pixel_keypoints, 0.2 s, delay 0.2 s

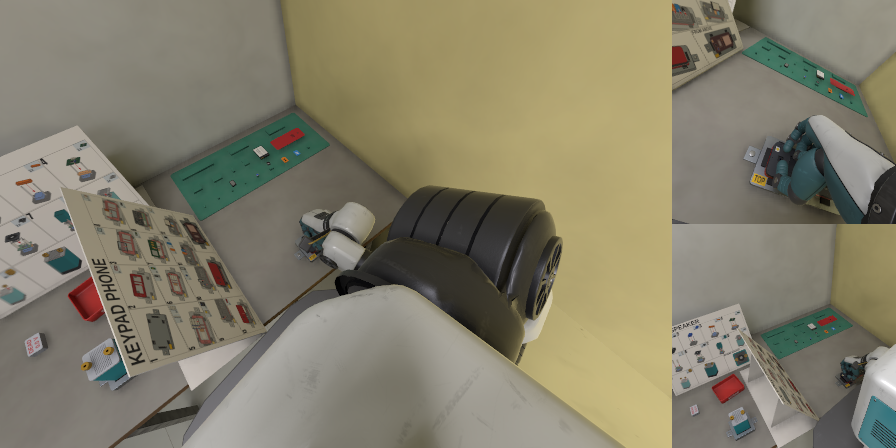R -69 49 736, -17 60 78, -57 -70 42, 5, tips 17 32 106, 18 61 108, 7 43 70, -10 41 62, -22 40 56. Base. Head -50 60. Camera 684, 0 -50 -87

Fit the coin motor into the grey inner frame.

R480480493477525496474519491t500500500i500500500m500500503r500500503l501500502 B500500500 E500500
